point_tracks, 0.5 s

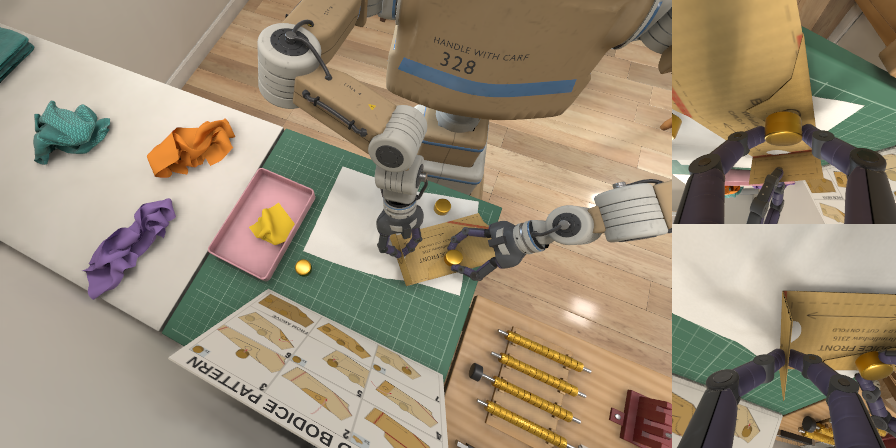R 142 63 705, 16 63 76, 96 -27 3, 0, tips 0 -5 145, 0 7 146. L 268 75 713, -56 31 77, 4 94 -34, 28, tips 0 23 145, 0 -22 146. Base. Camera 1522, -7 -34 -94
0: (398.9, 216.5, 0.614)
1: (394.8, 252.6, 0.705)
2: (403.4, 250.2, 0.705)
3: (0.000, -0.005, 0.145)
4: (0.000, 0.007, 0.146)
10: (506.4, 242.4, 0.621)
11: (456.2, 266.9, 0.705)
12: (452.5, 245.9, 0.722)
13: (0.000, 0.023, 0.145)
14: (0.000, -0.022, 0.146)
base: (0.000, 0.000, 0.000)

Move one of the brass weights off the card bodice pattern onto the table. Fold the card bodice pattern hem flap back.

0: (399.5, 214.1, 0.602)
1: (395.2, 251.1, 0.694)
2: (404.0, 248.6, 0.694)
3: (0.000, 0.014, 0.134)
4: (0.000, -0.022, 0.129)
10: (508.2, 241.2, 0.614)
11: (456.7, 262.9, 0.701)
12: (454.0, 248.0, 0.712)
13: (0.000, 0.002, 0.137)
14: (0.000, 0.007, 0.133)
